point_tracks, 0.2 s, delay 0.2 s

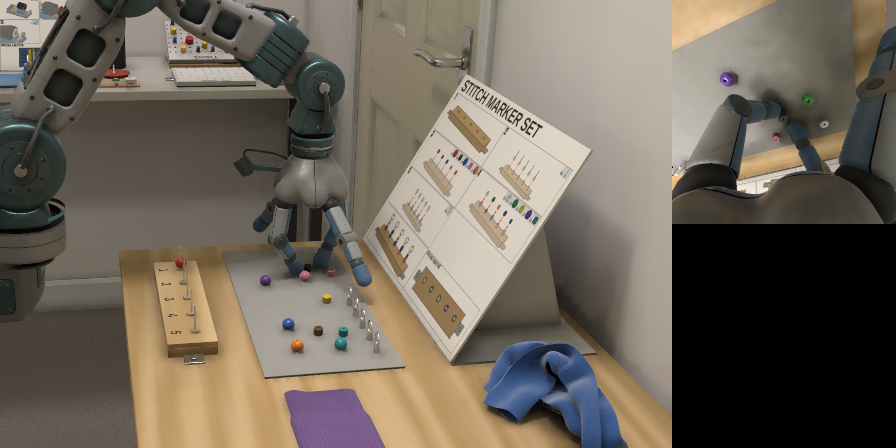R -39 51 1494, -4 94 34, 78 -19 59, 21, tips 0 -20 157, 124 0 138, 0 20 157, -124 0 138. Base. Camera 580, 4 -94 -34
0: (310.0, 179.3, 1.453)
1: (296.2, 261.6, 1.482)
2: (318.8, 255.8, 1.506)
3: (0.000, -0.020, 0.157)
4: (0.124, 0.000, 0.138)
5: (0.000, 0.020, 0.157)
6: (-0.124, 0.000, 0.138)
base: (0.000, 0.000, 0.000)

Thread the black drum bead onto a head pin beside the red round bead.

0: (309.6, 181.2, 1.454)
1: (297.5, 263.0, 1.484)
2: (317.0, 258.0, 1.505)
3: (0.000, -0.015, 0.157)
5: (0.000, 0.015, 0.157)
